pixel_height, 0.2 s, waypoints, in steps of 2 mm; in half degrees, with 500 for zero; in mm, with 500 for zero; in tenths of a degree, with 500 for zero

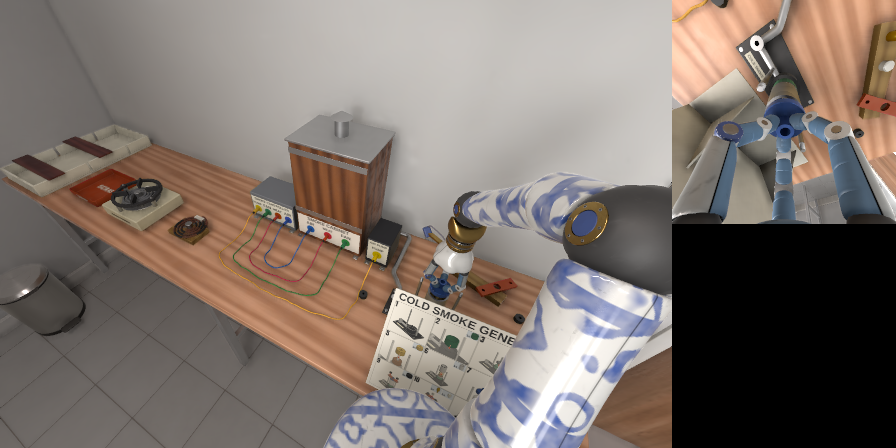R 279 623 435, 0 100 -1, 100 0 2, 13, tips 0 -14 146, 14 8 146, -12 7 146. Base. Camera 1609, 0 69 73, 100 0 0

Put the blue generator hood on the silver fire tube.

R441284489500500500487t500512494i484490490m516492491 B500500500
